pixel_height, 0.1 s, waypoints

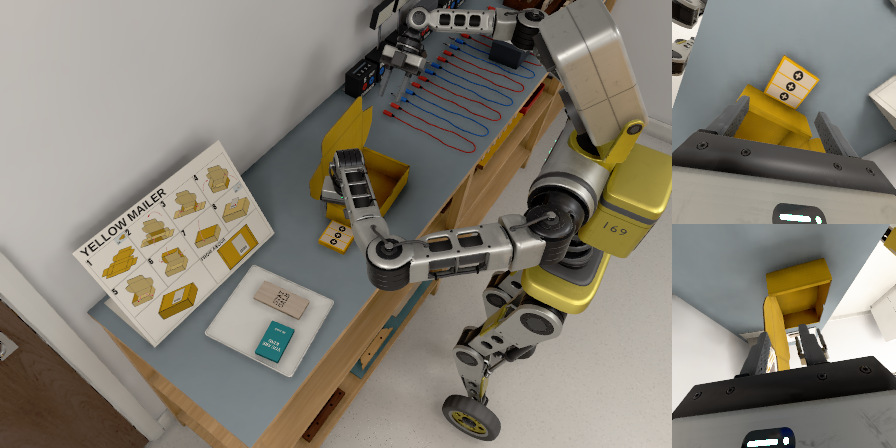R 147 971 1164, -34 75 -57, 86 0 -52, 40. L 19 1078 832, -4 100 8, -98 -5 17, 92. Base. Camera 1184, 0 80 60, 100 0 0

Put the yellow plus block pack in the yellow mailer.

R389094213500501499500 L342216099497510499500 B500500500
